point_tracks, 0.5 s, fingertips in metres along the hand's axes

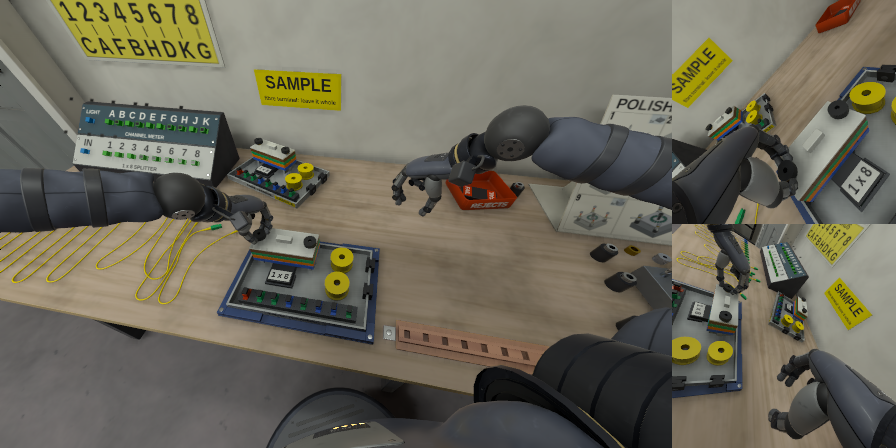R 167 -43 519, 0 67 74, -71 -53 47, 40, tips 14 19 124, 24 74 125, 6 74 125, -10 40 66, -21 39 60. L -188 24 574, 0 67 74, -46 66 -60, 22, tips 16 -28 125, 24 -65 125, 6 -66 125, -10 -43 56, -22 -42 51. Base. Head -15 48. Camera 1332, 0 -67 -74
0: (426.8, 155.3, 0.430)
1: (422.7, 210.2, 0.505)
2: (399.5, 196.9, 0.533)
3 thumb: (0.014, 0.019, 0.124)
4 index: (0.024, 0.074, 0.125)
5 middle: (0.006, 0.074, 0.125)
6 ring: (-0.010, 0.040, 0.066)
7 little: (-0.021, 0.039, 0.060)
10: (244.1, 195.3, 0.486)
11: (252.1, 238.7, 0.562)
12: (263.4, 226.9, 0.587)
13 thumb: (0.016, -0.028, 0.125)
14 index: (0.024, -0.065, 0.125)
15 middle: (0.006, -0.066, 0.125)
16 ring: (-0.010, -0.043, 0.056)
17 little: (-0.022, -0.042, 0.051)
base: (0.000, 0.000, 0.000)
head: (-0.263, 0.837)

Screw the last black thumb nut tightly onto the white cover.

0: (426.7, 155.2, 0.430)
1: (422.6, 210.1, 0.505)
2: (399.4, 196.9, 0.534)
10: (243.8, 195.1, 0.485)
11: (253.3, 235.7, 0.568)
12: (262.6, 229.1, 0.581)
13 thumb: (0.015, -0.043, 0.121)
14 index: (0.023, -0.057, 0.123)
15 middle: (0.006, -0.058, 0.123)
base: (0.000, 0.000, -0.001)
